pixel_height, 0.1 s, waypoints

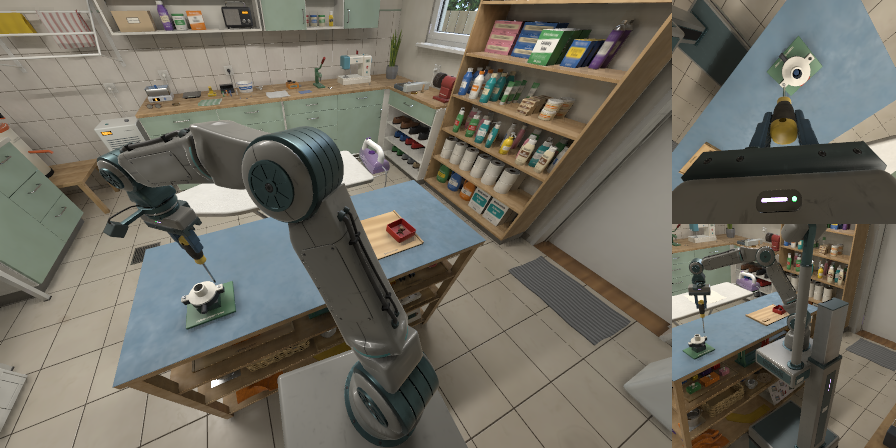R -367 433 369, 2 100 2, -96 1 29, 31. Base. Head -18 44. Camera 709, 0 70 72, 100 0 0

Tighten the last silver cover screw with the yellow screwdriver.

R187242284499485499491 B500500500
